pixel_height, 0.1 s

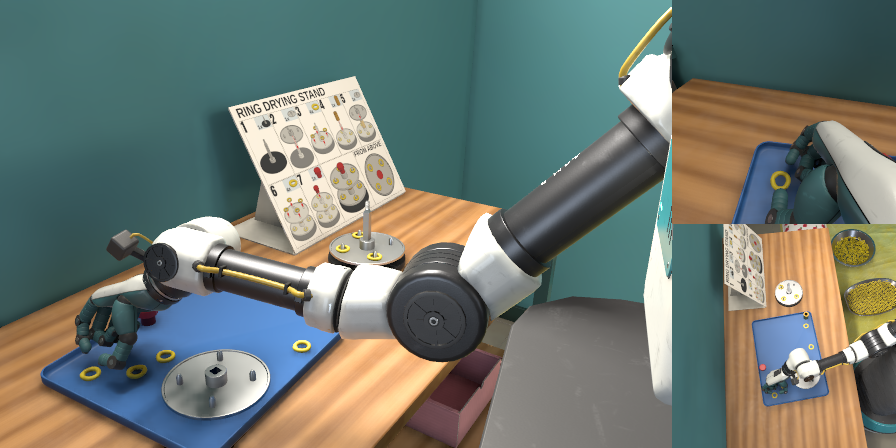R -322 475 650, -36 83 -42, -76 0 65, 17, tips 16 24 106, 17 70 108, 6 44 74, -10 40 66, -21 39 60. Base. Camera 502, 0 39 92, 100 0 0

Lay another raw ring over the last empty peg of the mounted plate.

R088366023499500501499t500500500i500500500m500500499r500500500l500500500 B500500500
